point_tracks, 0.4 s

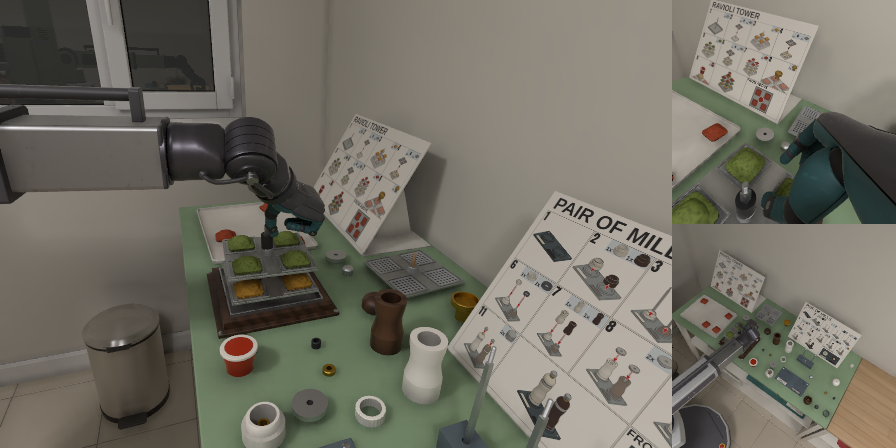R -86 8 741, -30 66 69, 84 -16 52, 19, tips 15 21 122, 15 74 123, 6 36 87, -9 32 78, -19 32 71. Base. Camera 452, 4 -92 -40
0: (304.1, 178.8, 0.658)
1: (277.9, 229.0, 0.731)
2: (297.3, 225.5, 0.751)
3: (0.015, 0.021, 0.122)
4: (0.015, 0.074, 0.123)
5: (0.006, 0.036, 0.087)
6: (-0.009, 0.032, 0.078)
7: (-0.019, 0.032, 0.071)
base: (0.000, 0.000, 0.000)

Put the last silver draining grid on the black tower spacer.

0: (346.3, 188.9, 0.724)
1: (319.9, 233.1, 0.801)
2: (337.6, 230.7, 0.818)
3: (0.016, 0.021, 0.122)
4: (0.015, 0.073, 0.123)
5: (0.006, 0.037, 0.087)
6: (-0.009, 0.031, 0.077)
7: (-0.018, 0.032, 0.070)
